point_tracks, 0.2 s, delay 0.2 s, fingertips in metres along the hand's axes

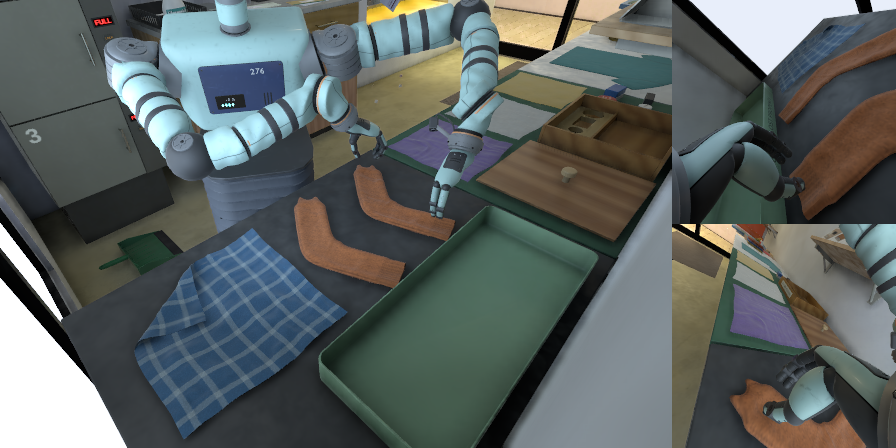R 74 -171 924, 4 64 77, 100 -9 2, 29, tips 12 19 105, 18 60 105, 4 61 105. L 209 -35 761, 0 77 64, 48 -56 68, 29, tips 12 -19 105, 18 -60 106, 4 -61 106. Base. Camera 1310, -1 -76 -65
0: (366.6, 110.2, 0.832)
1: (355.5, 153.7, 0.923)
2: (375.5, 151.9, 0.925)
3 thumb: (0.012, 0.019, 0.105)
4 index: (0.018, 0.060, 0.105)
5 middle: (0.004, 0.061, 0.105)
10: (450.1, 152.4, 0.685)
11: (442.3, 199.3, 0.778)
12: (435.2, 212.2, 0.745)
13 thumb: (0.012, -0.019, 0.105)
14 index: (0.018, -0.060, 0.106)
15 middle: (0.004, -0.061, 0.106)
base: (0.000, 0.000, 0.000)

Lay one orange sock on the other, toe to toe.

0: (366.5, 118.8, 0.844)
1: (355.4, 160.9, 0.936)
2: (375.3, 159.1, 0.937)
3 thumb: (0.012, 0.018, 0.105)
5 middle: (0.004, 0.061, 0.106)
10: (446.6, 160.6, 0.702)
11: (439.4, 205.5, 0.795)
12: (432.1, 218.5, 0.761)
13 thumb: (0.012, -0.018, 0.105)
